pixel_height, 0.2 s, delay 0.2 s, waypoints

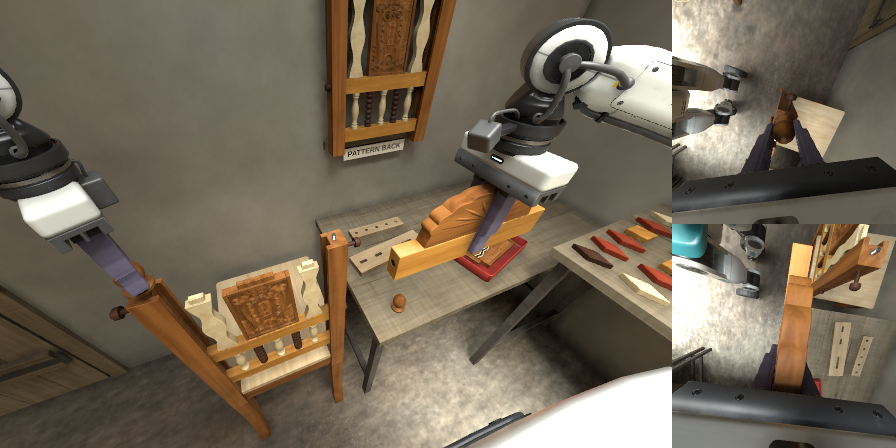R 227 296 298, 0 100 0, -38 0 93, 23. L -310 305 224, 1 100 0, -76 0 65, 35. Base. Head -20 41. Camera 695, 0 66 75, 100 0 0

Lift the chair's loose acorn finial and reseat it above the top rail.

R408237405500500500490 L103272414500501500489 E502500
